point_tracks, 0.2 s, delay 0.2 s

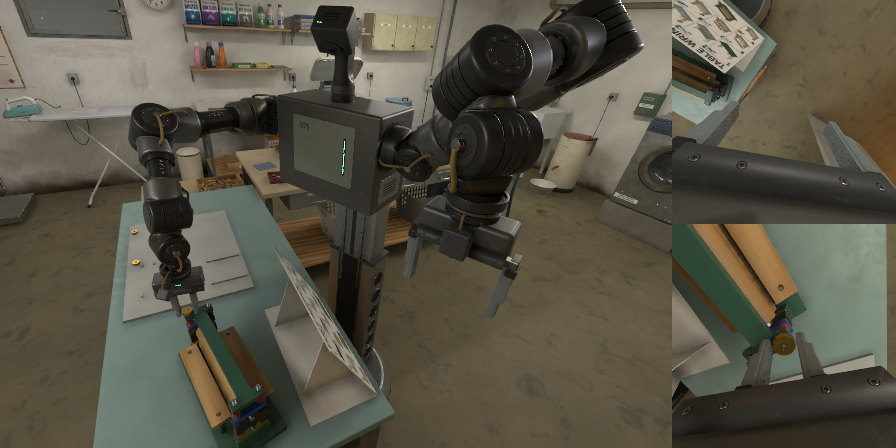R -392 226 864, -4 85 52, -95 13 -29, 31. L 162 90 468, -5 85 52, 79 35 -51, 110. Base. Camera 1668, 5 -85 -52
0: (176.6, 273.6, 0.801)
1: (196.5, 306.7, 0.871)
2: (175.6, 310.8, 0.856)
10: (470.2, 212.6, 0.405)
11: (495.3, 307.6, 0.435)
12: (407.3, 266.6, 0.501)
base: (0.000, 0.000, 0.000)

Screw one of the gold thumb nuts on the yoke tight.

0: (176.6, 274.0, 0.801)
1: (191.7, 302.2, 0.885)
2: (180.0, 316.2, 0.842)
10: (469.9, 212.6, 0.405)
11: (495.0, 307.6, 0.435)
12: (407.0, 266.6, 0.501)
